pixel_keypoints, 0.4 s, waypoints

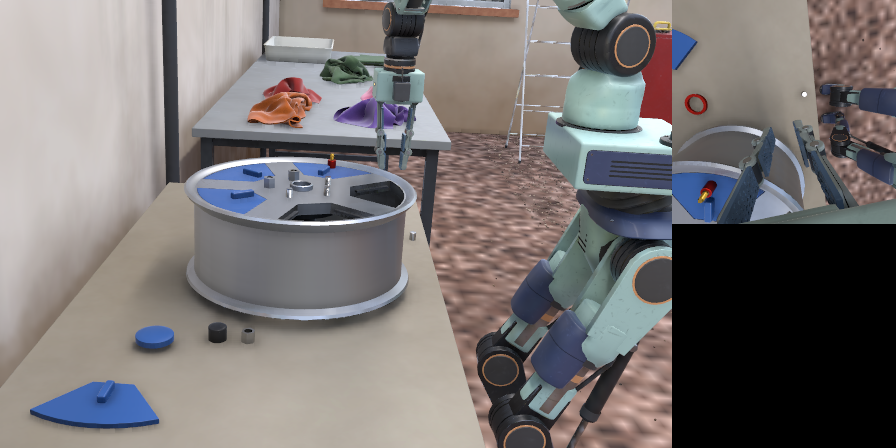R 118 -137 1566, -5 94 33, 99 1 11, 32. Base. Camera 567, 5 -94 -33

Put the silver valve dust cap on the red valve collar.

R578355528567441516580434537
